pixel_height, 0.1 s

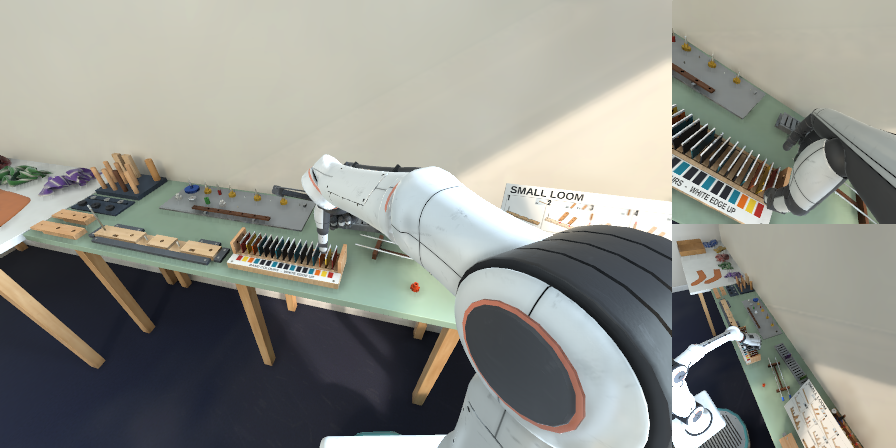R -21 510 588, -7 100 2, 24 0 97, 51, tips 21 17 177, 21 116 178, 9 62 105, -14 57 94, -30 55 85. Camera 643, 0 62 78, 100 0 0

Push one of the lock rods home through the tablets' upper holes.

R327232140500500500501t500500500i501500500m500500499r500500500l500500500
